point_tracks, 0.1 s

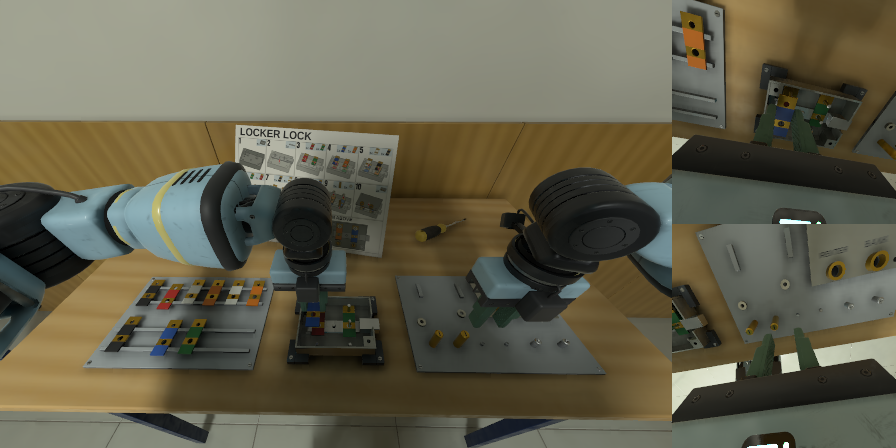R 242 149 354, 0 76 64, 100 0 1, 29. L -41 147 414, -1 77 64, 100 1 0, 23. Base. Head 0 40. Camera 444, 0 -77 -64
0: (531.0, 269.1, 0.276)
1: (472.8, 317.3, 0.353)
2: (503.4, 317.1, 0.354)
10: (308.2, 259.5, 0.337)
11: (324.4, 302.5, 0.414)
12: (301.2, 302.2, 0.415)
base: (0.000, 0.000, 0.000)
head: (0.001, 0.699)

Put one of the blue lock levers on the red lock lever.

0: (530.7, 269.1, 0.276)
1: (472.5, 317.3, 0.354)
2: (503.2, 317.1, 0.354)
10: (312.4, 263.4, 0.344)
11: (326.1, 304.8, 0.422)
12: (306.5, 304.6, 0.422)
